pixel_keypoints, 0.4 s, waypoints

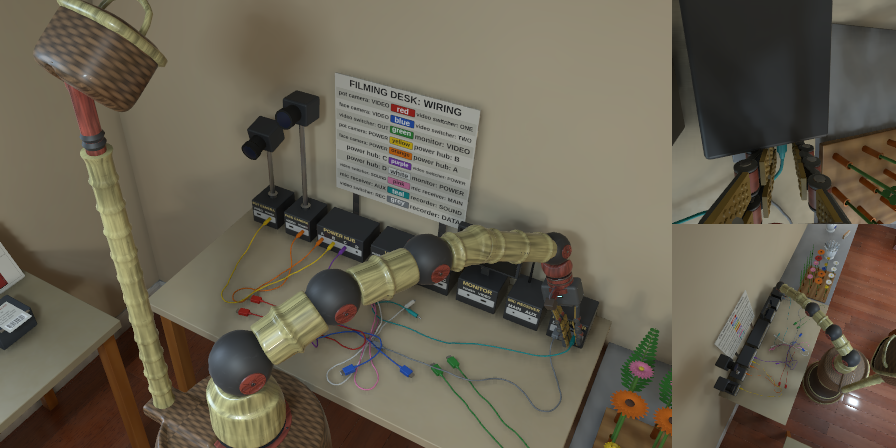R 626 300 1776, 31 86 40, 79 0 -61, 18. Base. Camera 2271, -1 -78 -63

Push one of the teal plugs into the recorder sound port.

R724615500729668498737669504 B500500500
